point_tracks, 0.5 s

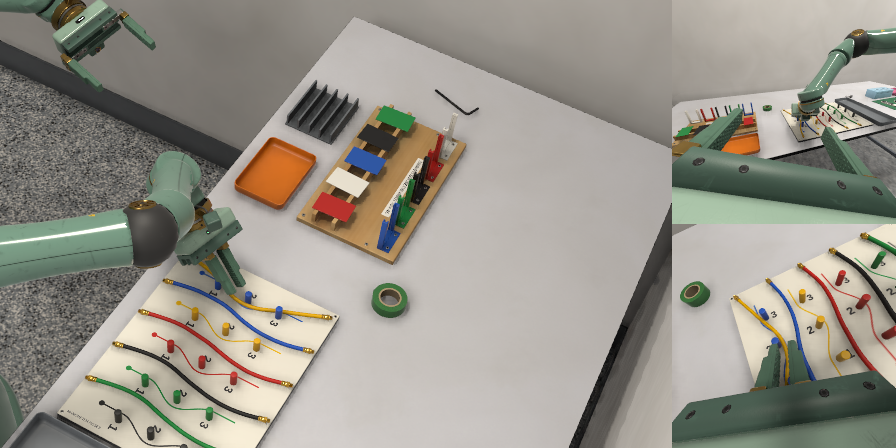R -175 102 1908, 45 85 29, -66 53 -53, 12. L -370 -279 1942, 72 62 -31, -70 65 -31, 110. Camera 1583, 11 -64 -76
0: (198.4, 223.2, 1.873)
1: (239.3, 277.4, 1.917)
2: (225.8, 288.1, 1.899)
10: (77.2, 22.8, 1.980)
11: (93.2, 85.0, 1.922)
12: (149.9, 39.7, 1.962)

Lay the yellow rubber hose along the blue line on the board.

0: (246.7, 233.9, 1.852)
1: (296.1, 274.1, 1.912)
2: (289.1, 288.1, 1.891)
10: (77.3, 22.9, 1.980)
11: (93.2, 85.0, 1.922)
12: (149.9, 39.8, 1.962)
